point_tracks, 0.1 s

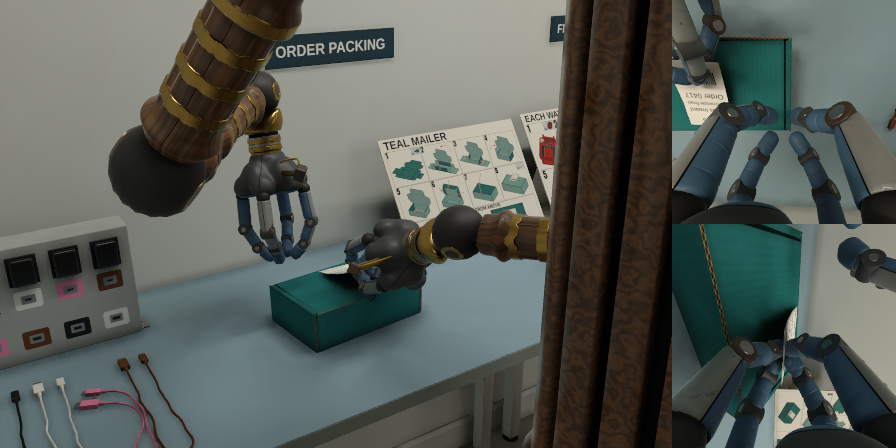R 49 83 1198, -48 25 84, 35 -82 45, 1, tips 0 -9 178, 12 1 176, 0 12 175, -11 1 179. L -98 48 1169, 14 97 18, -19 20 -96, 27, tips 0 24 179, 24 0 179, 0 -23 179, -23 0 179. Base. Camera 590, -4 -94 -34
0: (397.3, 254.2, 1.097)
1: (359.3, 272.5, 1.193)
2: (363.0, 263.1, 1.203)
3: (0.000, -0.009, 0.178)
4: (0.012, 0.001, 0.176)
5: (0.000, 0.012, 0.175)
6: (-0.011, 0.001, 0.179)
10: (270.6, 184.7, 1.148)
11: (277.7, 252.9, 1.147)
12: (284.6, 246.5, 1.192)
13: (0.000, 0.024, 0.179)
14: (0.024, 0.000, 0.179)
15: (0.000, -0.023, 0.179)
16: (-0.023, 0.000, 0.179)
base: (0.000, 0.000, 0.000)

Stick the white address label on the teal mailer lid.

0: (398.4, 255.9, 1.097)
1: (360.4, 273.5, 1.193)
2: (364.0, 264.3, 1.202)
3: (0.000, 0.002, 0.171)
4: (0.002, -0.002, 0.170)
5: (-0.002, -0.001, 0.167)
6: (0.009, 0.000, 0.167)
10: (287.8, 185.4, 1.173)
11: (295.5, 252.0, 1.171)
12: (301.7, 245.9, 1.217)
13: (0.000, 0.023, 0.179)
15: (0.000, -0.024, 0.179)
16: (-0.024, 0.000, 0.179)
